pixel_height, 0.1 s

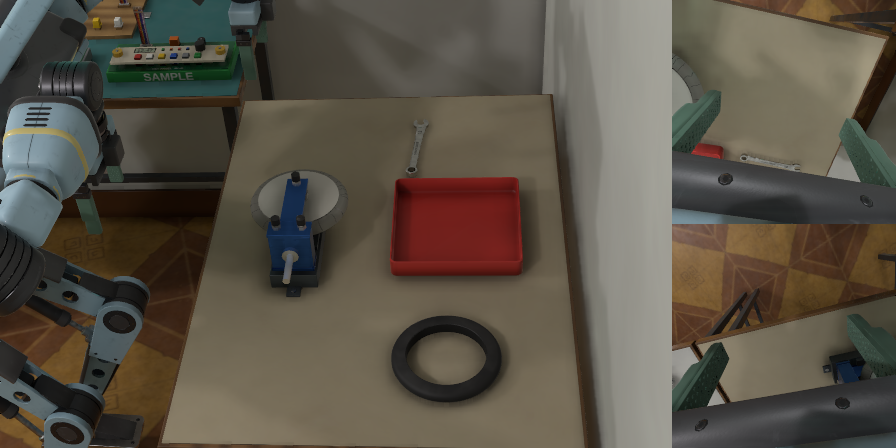R -443 1066 1294, 0 100 0, 12 0 99, 110. L -237 1088 1703, 0 100 0, 12 0 99, 110. Base. Camera 1322, -6 66 75, 100 9 0

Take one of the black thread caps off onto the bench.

R103198257500500500500 L255053234500500500500 B557487505
